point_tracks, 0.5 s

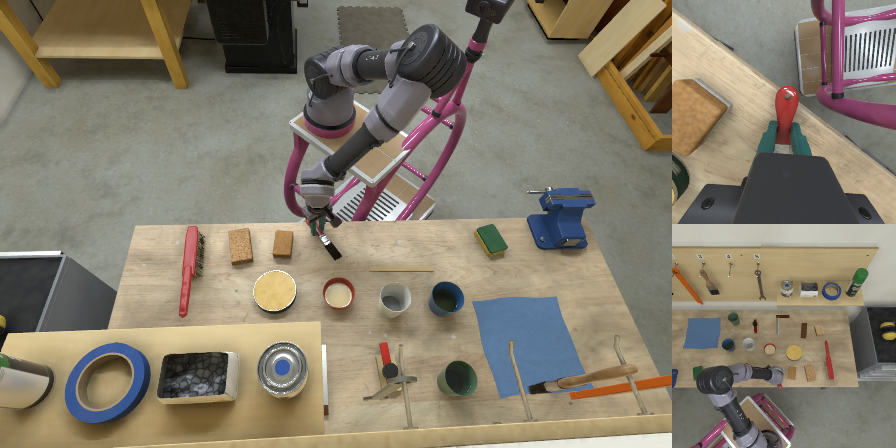R -59 18 1147, -4 51 86, 82 -47 32, 20. Camera 1010, 5 -51 -86
0: (316.6, 208.2, 1.044)
1: (311.3, 231.6, 1.141)
2: (321.8, 225.6, 1.154)

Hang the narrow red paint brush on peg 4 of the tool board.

0: (317.4, 205.4, 1.025)
1: (314.6, 227.9, 1.125)
2: (320.0, 224.8, 1.132)
